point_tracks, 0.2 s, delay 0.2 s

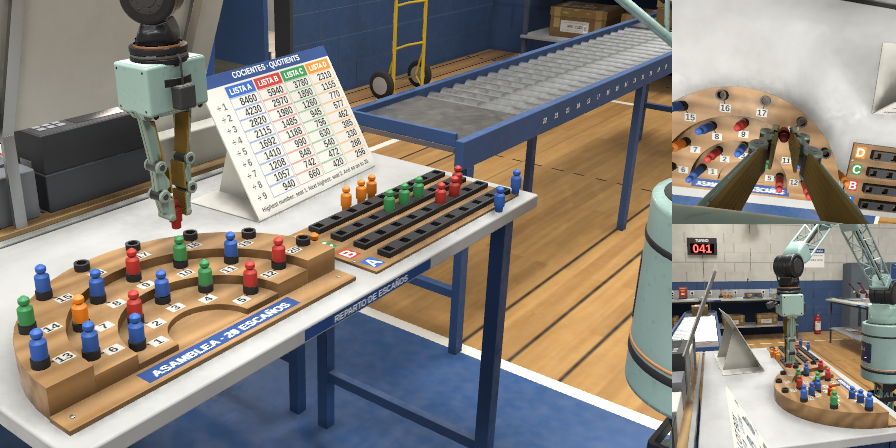R -267 -35 1408, 2 92 39, 64 -31 70, 20. Base. Camera 1487, 0 -92 -39
0: (166.1, 131.8, 1.361)
1: (163.6, 205.2, 1.394)
2: (182.5, 198.1, 1.422)
base: (0.000, 0.000, 0.000)

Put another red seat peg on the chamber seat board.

0: (102.5, 139.7, 1.313)
1: (102.3, 214.7, 1.348)
2: (118.3, 209.2, 1.370)
